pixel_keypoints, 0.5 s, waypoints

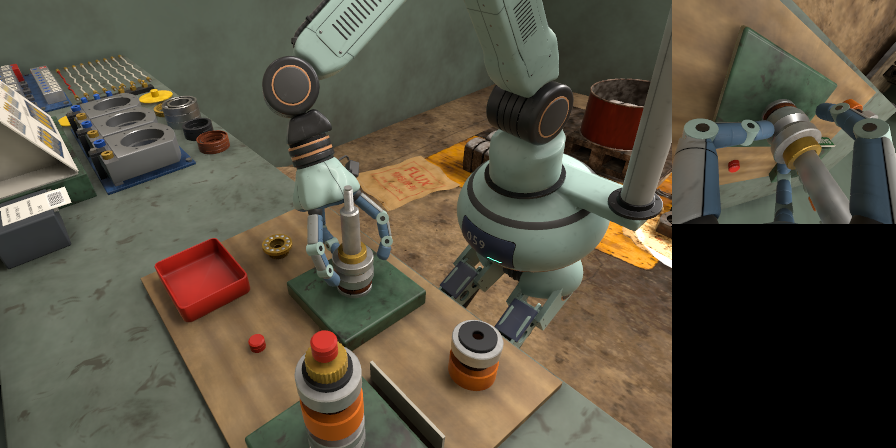R 19 53 638, 32 92 22, 47 4 -88, 63, tips 0 -21 133, 42 24 147, -42 24 147. Base. Camera 1365, -7 -80 -60

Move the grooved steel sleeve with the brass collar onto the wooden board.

R486438498504550479522557520t500500500i480488500m520489500 B500500500
